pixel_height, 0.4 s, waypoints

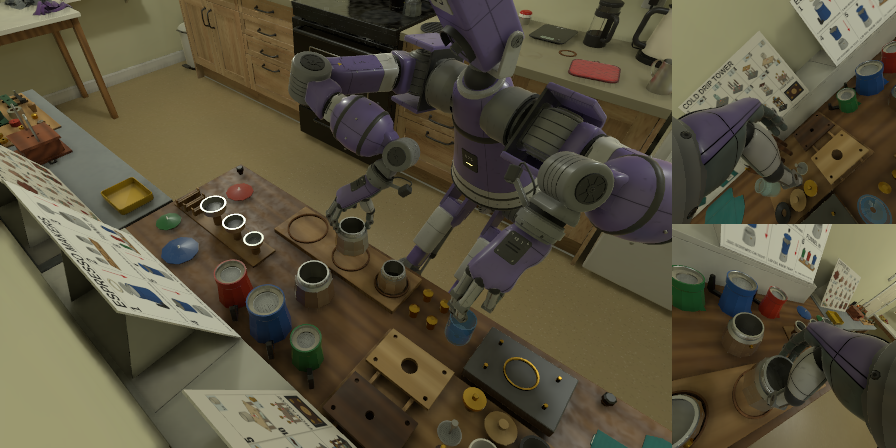R 38 696 713, 0 100 0, -100 0 -6, 57, tips 15 8 125, 24 80 125, 6 81 125, -10 43 56. L 224 529 378, 0 100 0, 81 0 59, 71, tips 15 -3 124, 24 -90 125, 6 -89 126, -10 -40 66. Base. Camera 832, 0 70 72, 100 0 0

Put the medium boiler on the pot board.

R349233104501499499485t501523498i499488498m500489498r500500500 L477297303500500500501t500501500i500500500m500500500r500500499 B500500500
